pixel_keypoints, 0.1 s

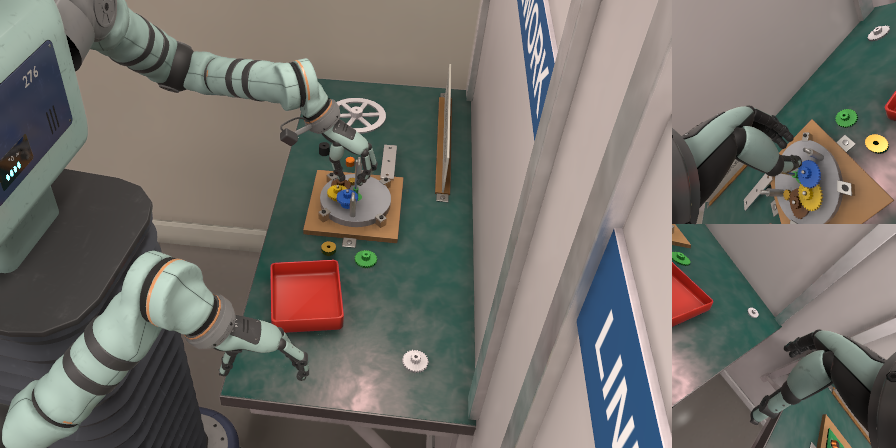R -96 189 901, 0 72 70, 100 -2 3, 81, tips 13 -10 103, 18 89 104, 3 90 105. L 27 -85 1249, 0 72 70, -99 -11 11, 20, tips 12 -23 105, 20 -56 105, 5 -56 105. Base. Camera 928, 1 -72 -70

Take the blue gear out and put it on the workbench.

R419628500t500500500i500500500m500500500 L512347521499425520523428519t500500500i500500500m500499500 B500500500
